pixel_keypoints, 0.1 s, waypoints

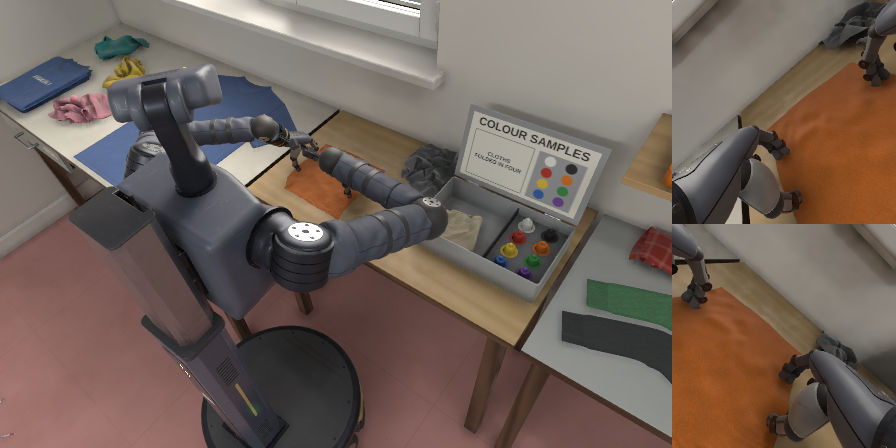R 59 -111 1418, 10 65 76, 58 -65 48, 51, tips 15 14 124, 23 80 125, 6 80 125, -10 40 66, -21 39 59. L -97 -200 1521, 14 66 74, -69 60 -41, 51, tips 15 -13 124, 24 -80 126, 6 -80 125, -10 -40 66, -21 -39 59. Base. Camera 1006, -11 -66 -75

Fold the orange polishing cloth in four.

R516399501513454502524435499t501508500i500496500m500496500r500500499l500500500 L462363501462415502476399500t500491500i500504500m500504500r500500501l500500499 B500500499
